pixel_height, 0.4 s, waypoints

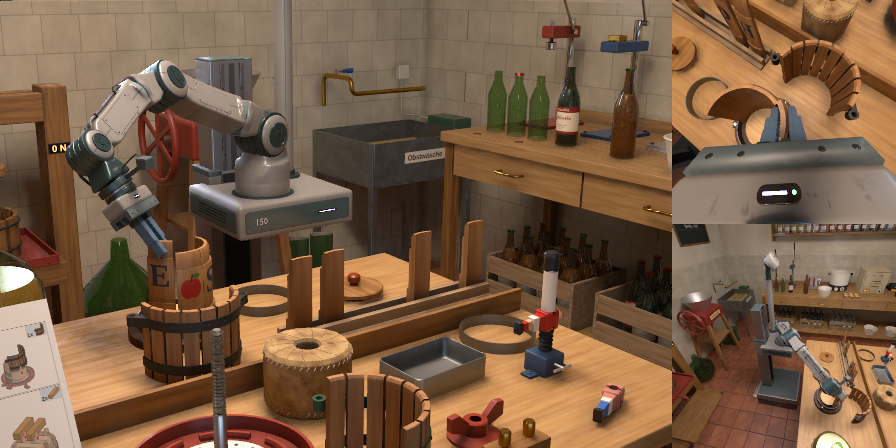R -328 480 1515, 59 79 -14, -25 2 -97, 12. Base. Camera 681, 0 27 96, 100 0 0

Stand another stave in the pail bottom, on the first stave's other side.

R163252192500497500488 B500500500
